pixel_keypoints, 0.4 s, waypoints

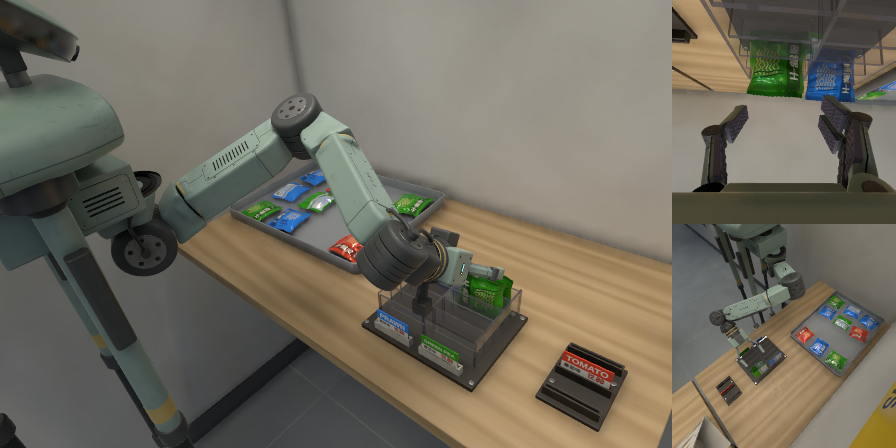R 226 68 739, 64 11 76, -73 -24 64, 90. Base. Camera 1438, -12 -84 -53

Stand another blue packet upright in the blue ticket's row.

R578476623633505622574520597 B500500500
